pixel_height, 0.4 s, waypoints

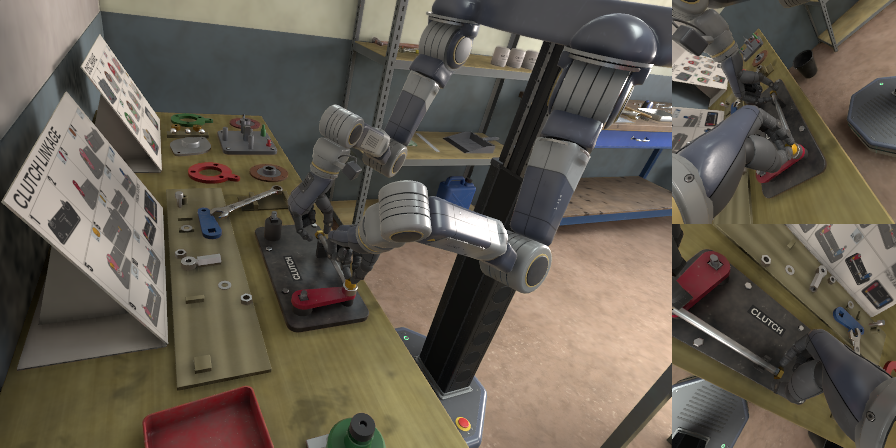R 32 482 758, 37 92 14, -86 39 -32, 14, tips 15 27 125, 15 67 125, 6 44 71, -10 40 65, -22 39 59. L 101 456 588, -1 100 2, 35 2 -94, 0, tips 15 -41 123, 24 -55 126, 6 -53 122, -10 -41 60, -22 -41 54. Base. Camera 527, 8 51 85, 99 -15 0

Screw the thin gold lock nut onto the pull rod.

R317232044481500549499t500500500i500500500m500500503r500500500l500500500 L352278063500500499501t501497500i499504499m500497503r500500500l500500500 B500500500
